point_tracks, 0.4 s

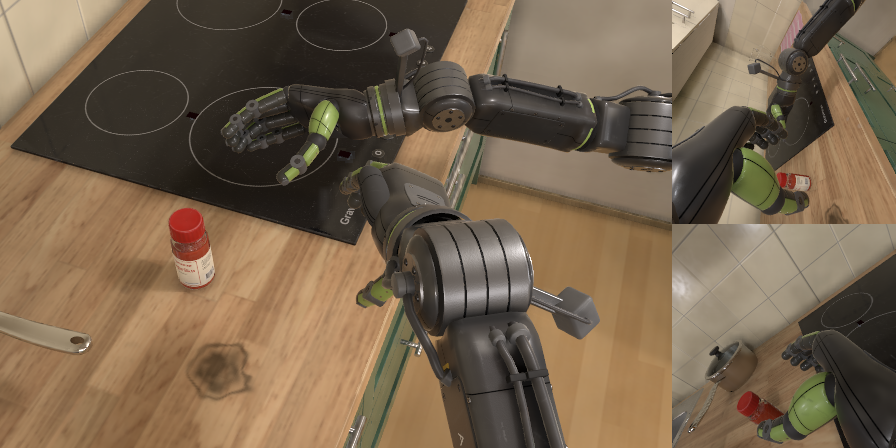R -88 -83 886, -71 66 -25, -68 -55 48, 81, tips 15 -1 124, 21 95 126, 4 95 125, -12 95 122, -28 96 107. L 35 24 684, -39 39 83, -18 85 -49, 70, tips 16 -4 125, 21 -89 126, 4 -89 125, -12 -90 122, -28 -92 108. Camera 737, 1 -67 -74
0: (332.2, 86.2, 0.916)
1: (287.1, 173.7, 0.862)
2: (231.2, 129.7, 0.910)
3: (0.015, -0.001, 0.124)
4: (0.021, 0.095, 0.126)
5: (0.004, 0.095, 0.125)
6: (-0.012, 0.095, 0.122)
7: (-0.028, 0.096, 0.107)
10: (443.7, 193.1, 0.584)
11: (366.4, 296.3, 0.662)
12: (382.5, 207.8, 0.706)
13: (0.016, -0.004, 0.125)
14: (0.021, -0.089, 0.126)
15: (0.004, -0.089, 0.125)
16: (-0.012, -0.090, 0.122)
17: (-0.028, -0.092, 0.108)

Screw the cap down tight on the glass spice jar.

done
